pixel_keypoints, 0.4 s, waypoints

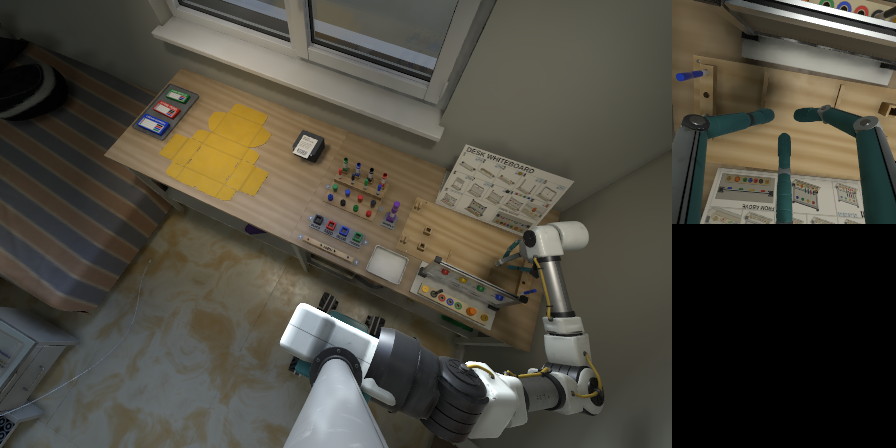R 609 139 1065, -2 37 93, -69 -67 25, 25, tips 0 -19 200, 17 10 200, -16 10 200. Base. Camera 1254, -1 -36 -93

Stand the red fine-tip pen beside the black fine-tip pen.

R683531579670553569660536573i500500500m499500501 B500501500
